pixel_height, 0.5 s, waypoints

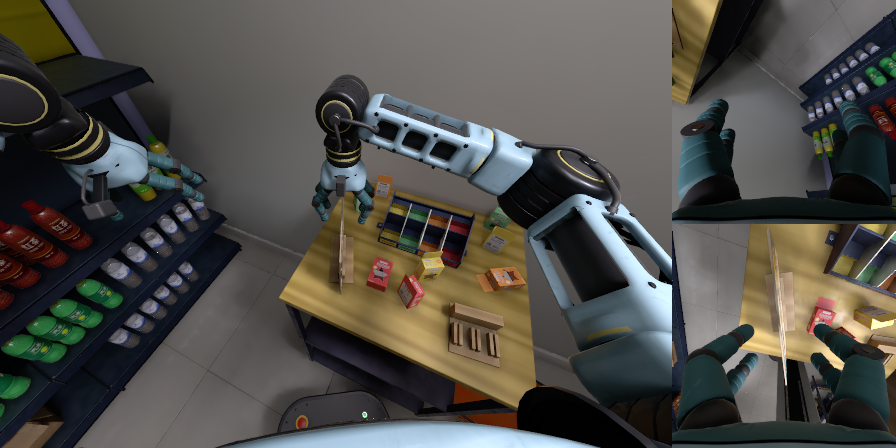R 18 374 349, 3 100 0, 99 -3 -13, 61, tips 19 -39 131, 19 39 131, -19 39 131, -19 -39 131. L -311 283 299, -6 94 34, -95 4 -30, 112, tips 19 66 131, 19 -66 131, -19 -66 131, -19 66 131. Base. Camera 575, 0 77 64, 100 0 0

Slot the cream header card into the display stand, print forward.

R341210198500491500501t500499500i500500500m500499500r500500500 L156195292i500500500m500500500 B500500500
